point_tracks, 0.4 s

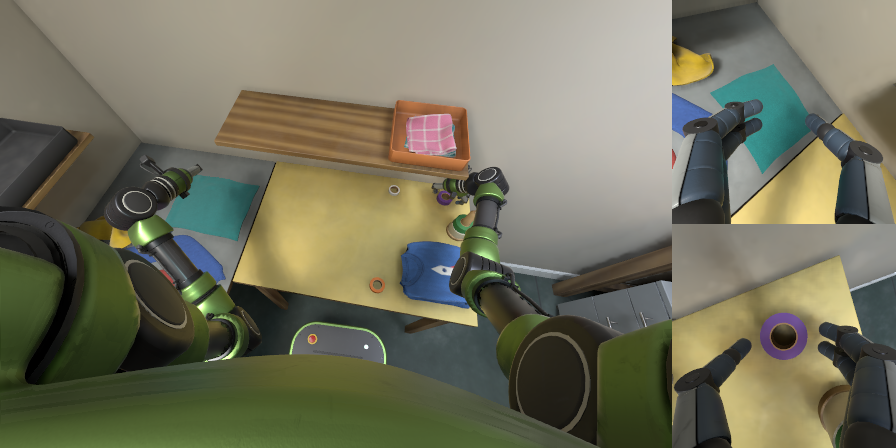R 431 -111 989, 15 16 98, 90 38 -20, 74, tips 0 -46 145, 12 46 146, -12 46 146. L -440 -128 740, -32 -24 92, 77 -63 10, 47, tips 0 33 145, 12 -31 146, -12 -32 147. Base. Camera 869, 0 -46 -89
0: (456.0, 184.9, 0.872)
1: (434.3, 190.0, 0.998)
2: (458.4, 198.7, 0.979)
3: (0.000, -0.046, 0.145)
4: (0.012, 0.046, 0.146)
5: (-0.012, 0.046, 0.146)
10: (172.3, 182.7, 0.630)
11: (193.0, 171.8, 0.743)
12: (173.8, 185.9, 0.736)
13: (0.000, 0.033, 0.145)
14: (0.012, -0.031, 0.146)
15: (-0.012, -0.032, 0.147)
base: (0.000, 0.000, 0.000)

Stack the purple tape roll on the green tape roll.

0: (453.5, 187.4, 0.890)
1: (432.6, 192.1, 1.016)
2: (456.2, 200.6, 0.998)
3: (0.000, -0.047, 0.145)
4: (0.012, 0.045, 0.146)
5: (-0.012, 0.045, 0.146)
15: (-0.012, -0.031, 0.147)
base: (0.000, 0.000, 0.001)
